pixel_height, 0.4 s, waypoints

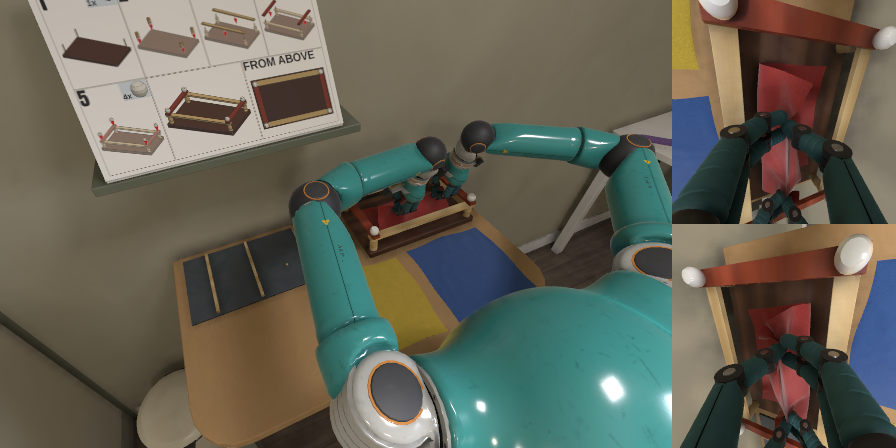R 275 614 766, -14 93 34, 38 37 -85, 0, tips 0 -7 146, 12 4 148, -12 4 148. L 156 618 710, -14 93 34, -38 -37 85, 0, tips 0 6 146, 12 -4 148, -12 -4 147. Base. Camera 719, -2 69 72, 100 3 0

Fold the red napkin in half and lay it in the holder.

R433190097516500507500t500515492i500487493m500487494 L395204093516500507500t500485493i500513494m500512494 B500500500
